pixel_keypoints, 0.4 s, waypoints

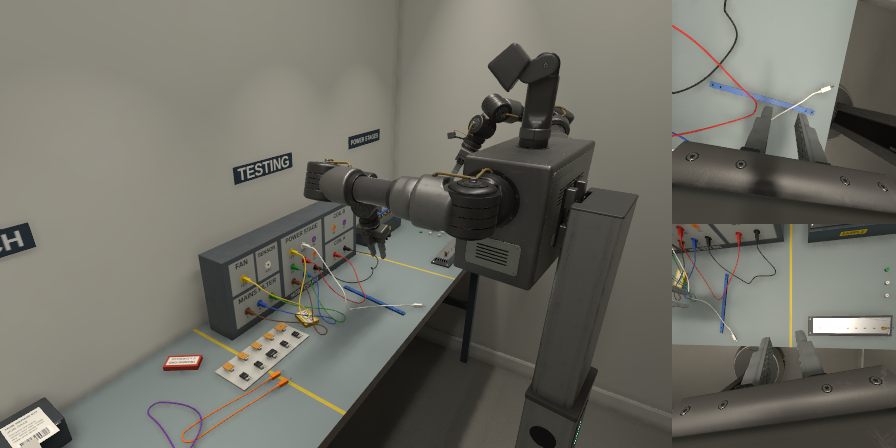R 443 -180 1491, -39 81 44, 39 -29 87, 30. L 147 103 1358, 26 81 53, 77 16 -61, 30. Base. Camera 807, -2 -93 -37

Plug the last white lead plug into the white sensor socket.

L551521511567565497559557506 B500500500
